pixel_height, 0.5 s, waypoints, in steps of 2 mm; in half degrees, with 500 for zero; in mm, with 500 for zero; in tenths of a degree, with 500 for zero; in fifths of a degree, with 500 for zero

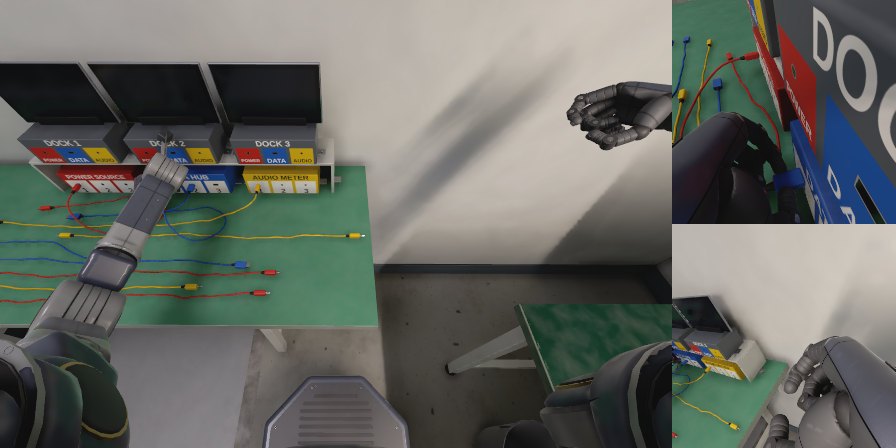R 384 268 373, -81 56 -16, -20 0 98, 11, tips 17 29 107, 18 66 108, 6 43 74, -10 40 66, -22 39 60. L -485 580 539, -4 87 49, 100 2 4, 5, tips 17 -32 107, 19 -60 108, 7 -45 63, -10 -43 56, -22 -42 51. Base. Head 0 54. Camera 1411, 0 81 59, 100 0 0

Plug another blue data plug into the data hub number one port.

R576132571500499500501t500500500i499499500m500500500r500500500l501500500 L167189415500500498503t500501500i500498500r500500500l501500500 B500500500 E499499
